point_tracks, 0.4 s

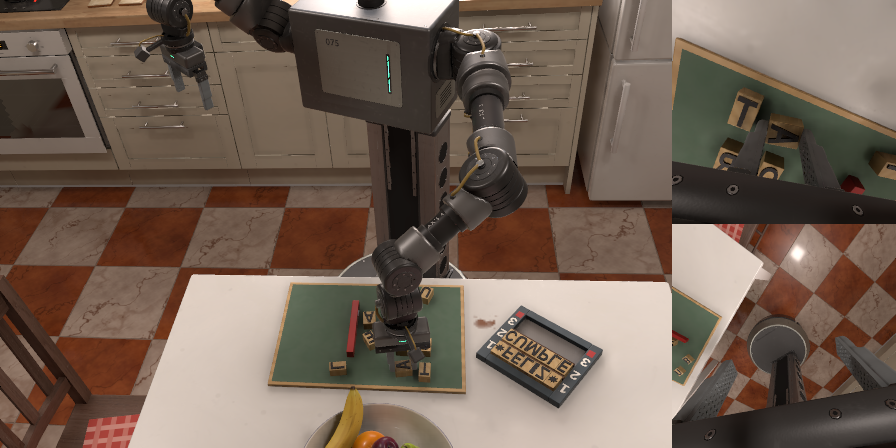R -324 -294 1594, 10 74 66, -66 -45 60, 110. L 141 295 1478, 10 74 67, -99 11 2, 35. Camera 1999, -10 -74 -66
0: (179.3, 45.5, 1.514)
1: (208.1, 103.5, 1.555)
2: (177.6, 84.0, 1.633)
10: (399.8, 326.4, 1.398)
11: (388.9, 364.4, 1.478)
12: (415.0, 361.5, 1.477)

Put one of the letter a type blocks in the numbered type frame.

0: (179.4, 45.5, 1.514)
1: (208.2, 103.5, 1.555)
2: (177.6, 84.0, 1.633)
10: (399.6, 323.2, 1.391)
11: (390.1, 361.3, 1.472)
12: (413.4, 358.9, 1.470)
